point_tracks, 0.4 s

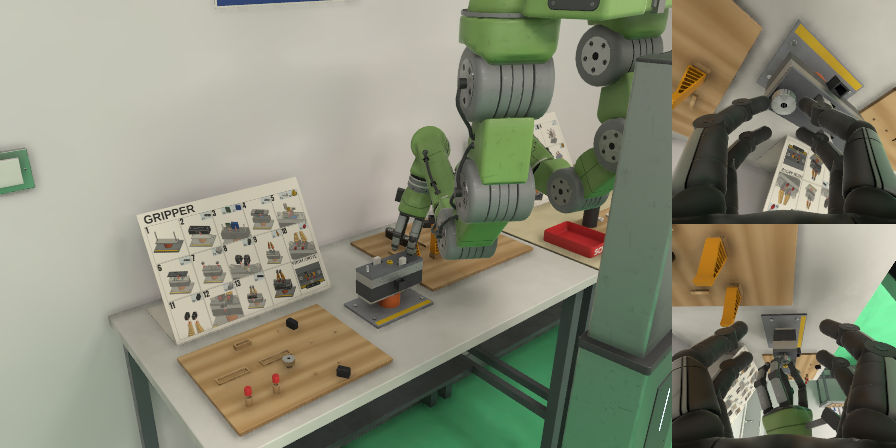R 309 -31 1507, -35 93 11, 60 31 -74, 72, tips 19 -44 146, 18 44 146, -18 44 146, -18 -44 146. L 167 48 1443, -18 88 44, -30 38 -88, 27, tips 18 21 146, 18 -22 147, -18 -21 146, -18 22 146. Base. Camera 762, -2 -92 -40
0: (475.0, 166.2, 1.494)
1: (444.0, 205.7, 1.541)
2: (471.1, 216.3, 1.473)
3: (0.019, -0.044, 0.146)
4: (0.018, 0.044, 0.146)
5: (-0.018, 0.044, 0.146)
6: (-0.018, -0.044, 0.146)
10: (415.7, 198.4, 1.390)
11: (401.9, 246.8, 1.422)
12: (405.7, 238.9, 1.464)
13: (0.018, 0.021, 0.146)
14: (0.018, -0.022, 0.147)
15: (-0.018, -0.021, 0.146)
16: (-0.018, 0.022, 0.146)
base: (0.000, 0.000, 0.000)

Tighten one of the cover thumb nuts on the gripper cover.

0: (475.0, 166.2, 1.494)
1: (443.9, 205.6, 1.541)
2: (471.1, 216.4, 1.472)
3: (0.019, -0.043, 0.146)
5: (-0.018, 0.043, 0.146)
6: (-0.018, -0.043, 0.146)
10: (415.3, 198.1, 1.397)
11: (410.0, 249.3, 1.413)
12: (399.6, 241.9, 1.453)
14: (0.018, -0.022, 0.146)
16: (-0.018, 0.021, 0.147)
